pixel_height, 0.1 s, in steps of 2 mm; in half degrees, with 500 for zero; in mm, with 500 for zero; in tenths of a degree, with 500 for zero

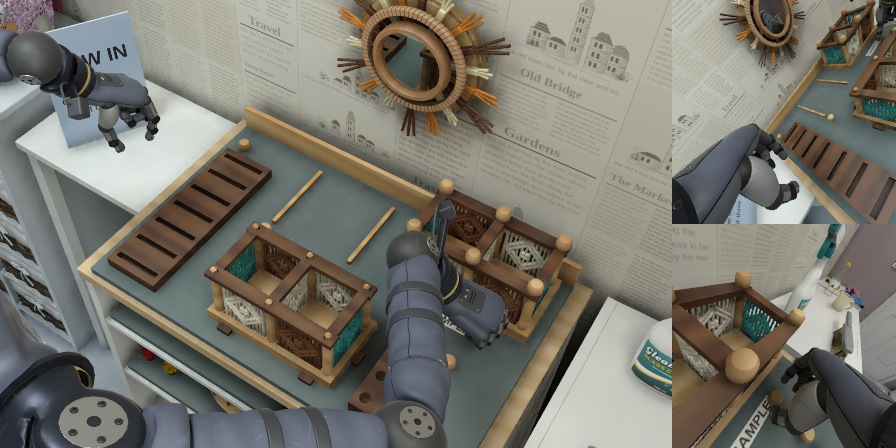R 234 1078 713, 8 98 19, 93 0 -37, 21, tips 15 22 124, 15 72 125, 6 44 74, -10 40 66, -21 39 59. L -312 914 955, 0 100 0, -85 0 -53, 21, tips 15 -22 125, 15 -72 126, 6 -43 74, -10 -40 66, -21 -39 60. Base. Camera 1931, 1 76 65, 100 -1 0

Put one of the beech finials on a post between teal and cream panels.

R475328420500500500499t500502500i500498500m500500500r500500500l500500500 L133138508500500500499t500500500i500500500m500500500r500500500l500500500 B500500500
